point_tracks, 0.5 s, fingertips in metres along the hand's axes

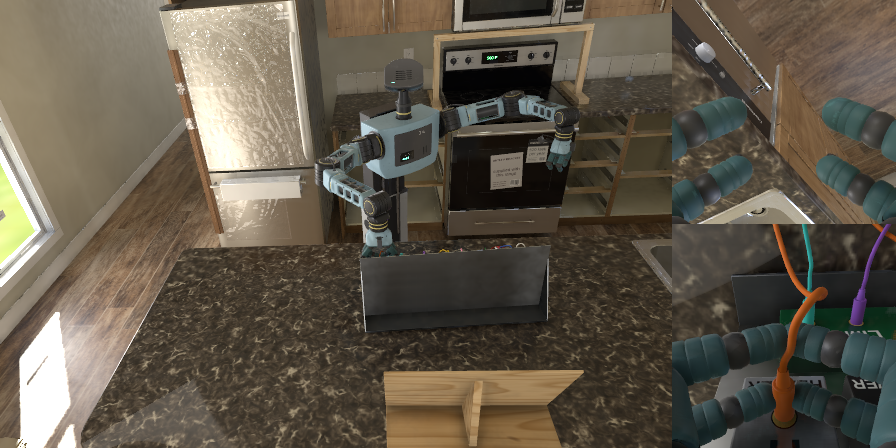R 145 130 1590, 8 87 48, 100 -6 -6, 0, tips 19 -3 107, 19 6 109, -19 10 108, -19 -11 108. L 878 -215 1913, 8 84 54, 62 -46 63, 35, tips 19 26 110, 19 -26 110, -19 -25 110, -19 26 111. Base. Camera 1146, -8 -84 -54
0: (377.6, 230.9, 1.532)
1: (376.0, 262.5, 1.591)
2: (382.1, 262.1, 1.590)
3 thumb: (0.019, -0.003, 0.107)
4 index: (0.019, 0.006, 0.109)
5 middle: (-0.019, 0.010, 0.108)
6 ring: (-0.019, -0.011, 0.108)
10: (561.3, 140.7, 1.848)
11: (558.3, 166.1, 1.930)
12: (553.6, 171.5, 1.896)
13 thumb: (0.019, 0.026, 0.110)
14 index: (0.019, -0.026, 0.110)
15 middle: (-0.019, -0.025, 0.110)
16 ring: (-0.019, 0.026, 0.111)
base: (0.000, 0.000, 0.000)

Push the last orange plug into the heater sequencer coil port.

0: (377.8, 233.0, 1.521)
1: (376.2, 264.6, 1.580)
2: (382.4, 264.2, 1.579)
3 thumb: (0.019, 0.009, 0.096)
4 index: (0.019, -0.014, 0.088)
5 middle: (-0.019, -0.009, 0.090)
6 ring: (-0.019, 0.008, 0.091)
10: (561.3, 140.5, 1.849)
11: (558.3, 165.9, 1.931)
12: (553.7, 171.4, 1.897)
13 thumb: (0.019, 0.026, 0.111)
14 index: (0.019, -0.025, 0.110)
15 middle: (-0.019, -0.026, 0.109)
16 ring: (-0.019, 0.027, 0.111)
